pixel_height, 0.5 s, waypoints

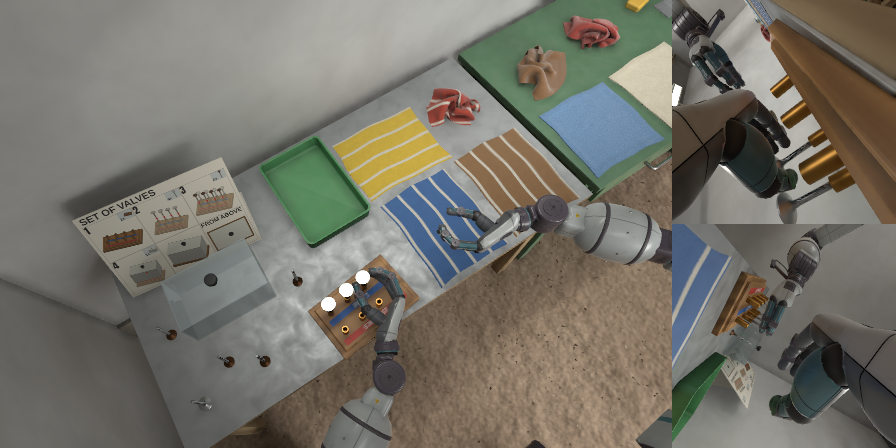R 234 1094 502, -90 1 44, -44 0 -90, 41, tips 21 27 153, 30 88 155, 6 89 154. L 8 1154 360, -62 -12 77, -78 0 -63, 35, tips 21 -31 153, 30 -85 155, 6 -86 154. Base. Camera 1268, -6 91 42, 100 6 0

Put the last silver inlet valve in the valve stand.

R448222174500501499501t500500500i500501499 L375290124500500499499t500500500i500500500m500501500 B500500500
